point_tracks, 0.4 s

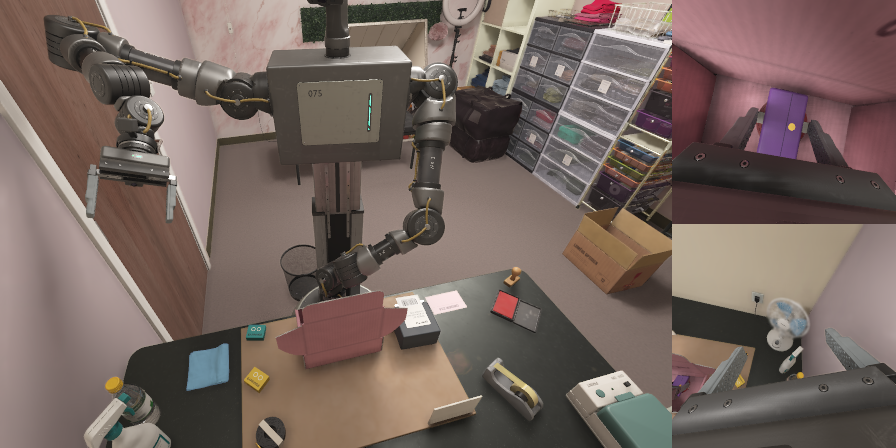R -373 -20 587, 14 93 -33, -83 -7 -55, 110. L 13 352 999, 12 96 24, -97 16 -16, 70. Base. Camera 1709, -2 -76 -65
0: (135.8, 155.8, 0.627)
1: (170.8, 215.3, 0.623)
2: (86.7, 208.7, 0.551)
10: (334.3, 301.0, 0.971)
11: (324.9, 339.1, 0.992)
12: (352.9, 332.7, 1.007)
base: (0.000, 0.000, 0.000)

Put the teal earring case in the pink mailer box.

0: (135.9, 164.3, 0.638)
1: (174.9, 218.5, 0.641)
2: (107.1, 223.2, 0.579)
10: (334.2, 288.9, 0.943)
11: (324.2, 328.1, 0.964)
12: (353.1, 322.1, 0.978)
